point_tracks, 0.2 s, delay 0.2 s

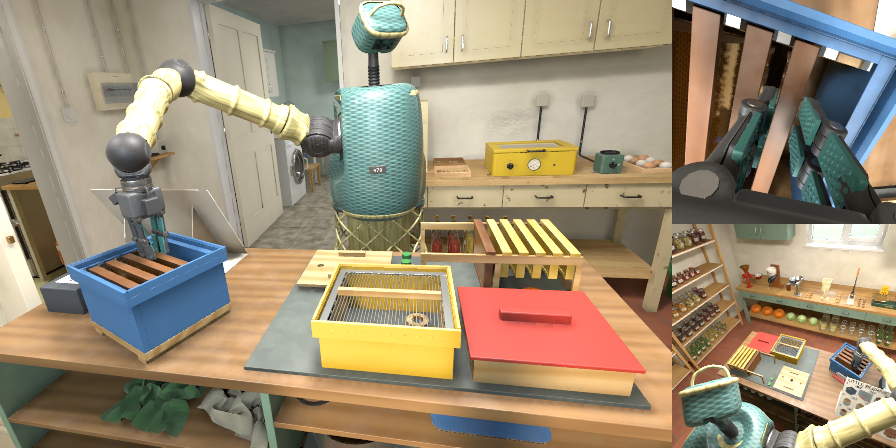R -440 59 892, 7 94 34, 57 -32 76, 24. Base. Camera 497, -7 -94 -34
0: (140.4, 199.6, 0.851)
1: (144.0, 250.7, 0.876)
2: (161.1, 244.0, 0.909)
base: (0.000, 0.000, 0.000)

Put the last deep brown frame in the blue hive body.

0: (141.6, 186.7, 0.841)
1: (145.4, 238.8, 0.865)
2: (162.3, 232.5, 0.899)
